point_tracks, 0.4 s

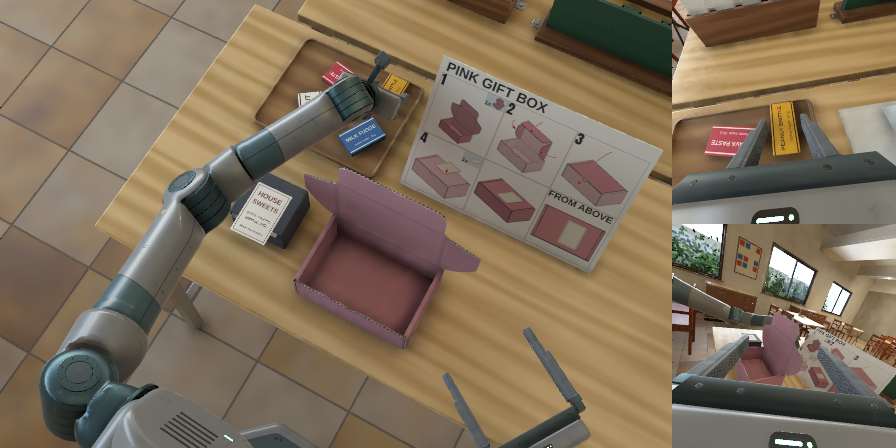R 231 203 1194, -44 -79 43, 87 -49 1, 128. L 114 -283 1702, 34 -21 92, 86 45 -22, 61. Base. Camera 1486, -3 -40 -92
0: (532.7, 429.9, 1.142)
1: (445.9, 382.2, 1.193)
2: (531.6, 334.2, 1.195)
10: (371.2, 94.4, 1.592)
11: (404.8, 99.2, 1.693)
12: (371.6, 83.3, 1.711)
base: (0.000, 0.000, 0.000)

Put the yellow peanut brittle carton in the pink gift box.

0: (532.6, 430.0, 1.142)
1: (445.8, 382.4, 1.193)
2: (531.5, 334.3, 1.194)
10: (371.4, 95.8, 1.599)
11: (404.9, 100.4, 1.700)
12: (371.7, 84.6, 1.718)
